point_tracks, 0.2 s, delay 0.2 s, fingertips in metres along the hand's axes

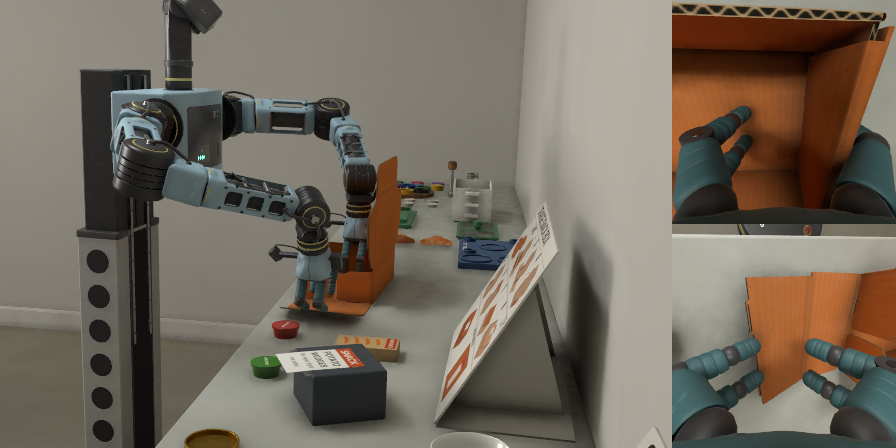R -33 159 1628, 7 85 52, 25 -53 81, 39, tips 19 -28 113, 19 26 111, -19 26 111, -19 -28 113. L 51 110 1949, -2 97 23, 25 -22 94, 69, tips 19 43 130, 19 -42 131, -19 -45 131, -19 45 131. Base. Camera 502, 2 -98 -19
0: (313.2, 252.9, 1.565)
1: (314.5, 312.1, 1.604)
2: (322.3, 294.2, 1.652)
3 thumb: (0.019, -0.028, 0.113)
4 index: (0.019, 0.026, 0.111)
5 middle: (-0.019, 0.026, 0.111)
6 ring: (-0.019, -0.028, 0.113)
10: (357.6, 220.1, 1.922)
11: (360.6, 264.3, 1.991)
12: (352.3, 274.5, 1.907)
13 thumb: (0.019, 0.043, 0.130)
14 index: (0.019, -0.042, 0.131)
15 middle: (-0.019, -0.045, 0.131)
16 ring: (-0.019, 0.045, 0.131)
base: (0.000, 0.000, 0.000)

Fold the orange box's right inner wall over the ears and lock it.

0: (317.3, 235.6, 1.579)
1: (322.3, 287.2, 1.645)
2: (328.8, 266.2, 1.682)
3 thumb: (0.019, -0.026, 0.110)
4 index: (0.019, 0.027, 0.111)
5 middle: (-0.019, 0.027, 0.111)
6 ring: (-0.019, -0.025, 0.110)
10: (357.0, 224.5, 1.921)
11: (360.9, 266.9, 1.999)
12: (351.7, 279.8, 1.906)
13 thumb: (0.019, 0.044, 0.131)
14 index: (0.019, -0.051, 0.131)
15 middle: (-0.019, -0.049, 0.131)
16 ring: (-0.019, 0.044, 0.132)
